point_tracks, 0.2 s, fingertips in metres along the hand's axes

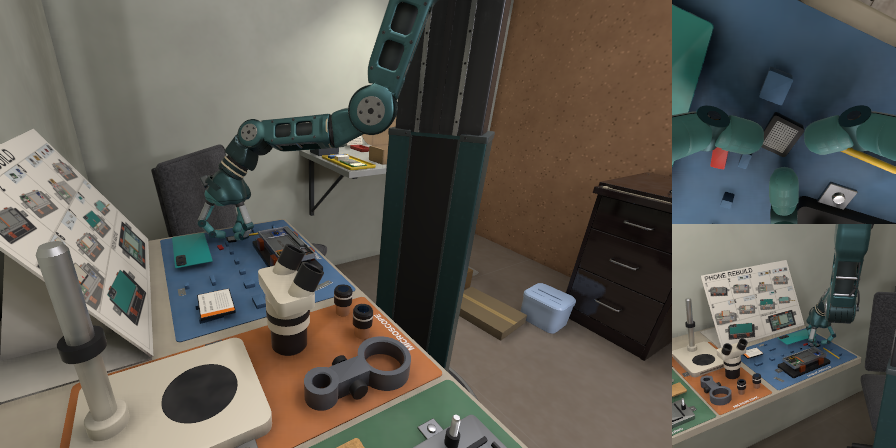R -247 31 826, -2 92 38, 93 -12 34, 29, tips 0 -23 136, 20 11 136, -19 11 136. Base. Camera 1160, 2 -92 -38
0: (227.0, 187.8, 0.780)
1: (221.1, 237.5, 0.818)
2: (242.1, 234.9, 0.834)
3 thumb: (0.000, -0.023, 0.136)
4 index: (0.020, 0.011, 0.136)
5 middle: (-0.019, 0.011, 0.136)
base: (0.000, 0.000, 0.000)

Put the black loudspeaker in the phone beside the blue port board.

0: (227.1, 189.1, 0.781)
1: (221.1, 238.7, 0.819)
2: (242.3, 236.0, 0.835)
3 thumb: (0.000, -0.022, 0.136)
4 index: (0.020, 0.012, 0.136)
5 middle: (-0.020, 0.012, 0.136)
